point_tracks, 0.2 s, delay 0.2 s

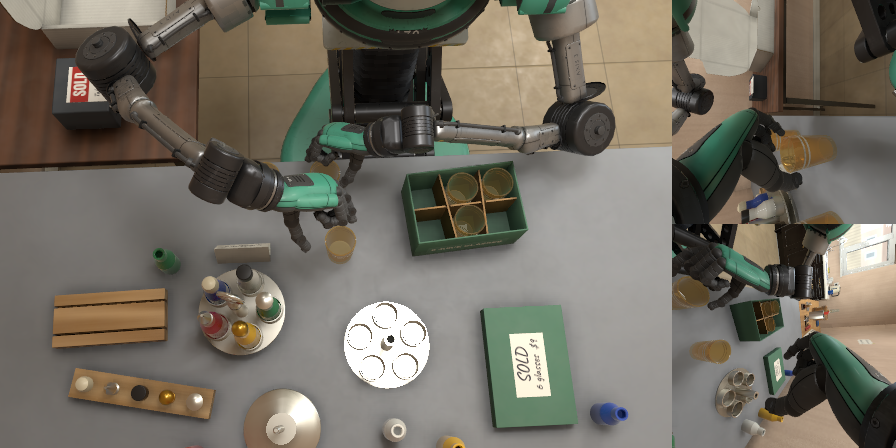R -12 9 967, 30 70 65, 84 -52 16, 45, tips 15 6 125, 15 88 125, 6 44 74, -10 40 66, -22 40 59. L -18 -99 1169, -40 64 65, 74 65 -18, 42, tips 15 -7 125, 15 -86 126, 6 -43 74, -10 -40 66, -21 -39 59. Base. Camera 1182, 1 -28 -96
0: (300.2, 169.4, 0.889)
1: (308.8, 240.0, 0.962)
2: (345.0, 217.8, 0.972)
3: (0.015, 0.006, 0.125)
4: (0.015, 0.088, 0.125)
5: (0.006, 0.044, 0.074)
6: (-0.010, 0.040, 0.066)
7: (-0.022, 0.040, 0.059)
10: (352.6, 119.9, 1.090)
11: (337.5, 179.7, 1.163)
12: (312.5, 158.1, 1.174)
13: (0.015, -0.007, 0.125)
14: (0.015, -0.086, 0.126)
15: (0.006, -0.043, 0.074)
16: (-0.010, -0.040, 0.066)
17: (-0.021, -0.039, 0.059)
base: (0.000, 0.000, 0.000)

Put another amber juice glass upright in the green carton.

7: (-0.021, 0.040, 0.059)
10: (352.5, 120.4, 1.093)
11: (335.4, 178.4, 1.166)
12: (314.4, 160.2, 1.176)
13: (0.015, -0.014, 0.125)
14: (0.015, -0.078, 0.126)
